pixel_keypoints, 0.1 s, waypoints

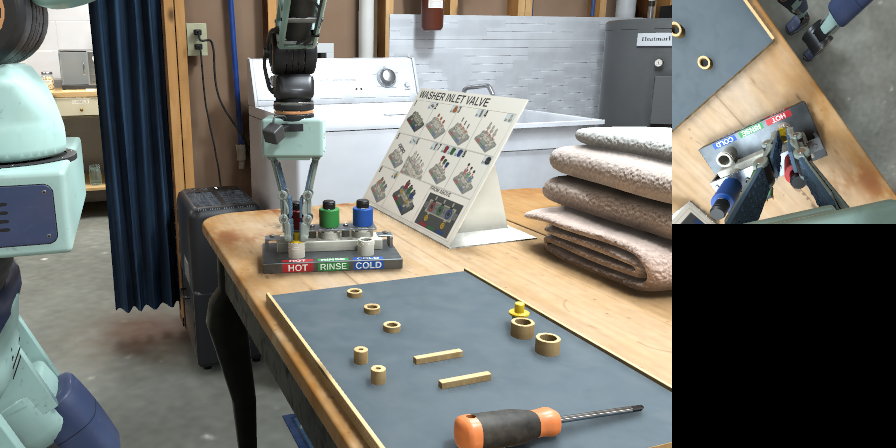R -65 7 1105, 1 97 26, -100 -1 6, 11. Camera 1112, 0 -97 -25

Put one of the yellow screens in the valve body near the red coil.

R458389499472498498448498499
